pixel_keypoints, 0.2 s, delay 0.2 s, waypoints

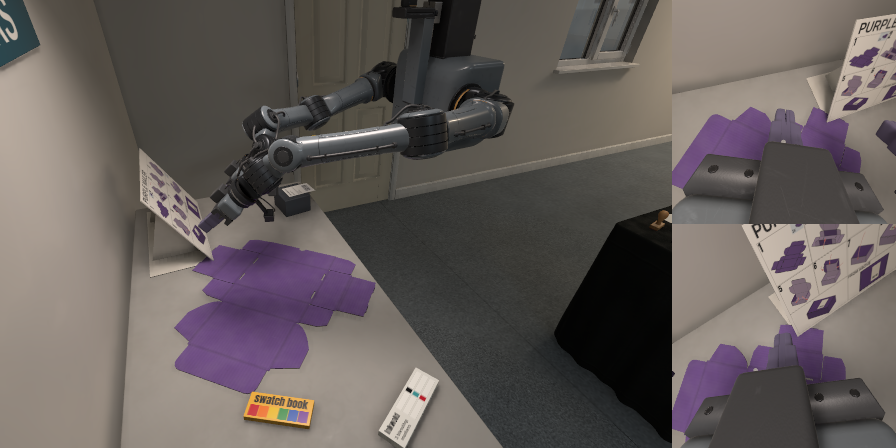R -325 -75 1021, -72 58 39, 2 -55 84, 0. L -318 3 880, -75 53 39, 5 -55 83, 0. Base. Camera 760, 2 -84 -55

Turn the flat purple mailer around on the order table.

R412420502385462501387457501 L402459501372496504368506497 B505489652
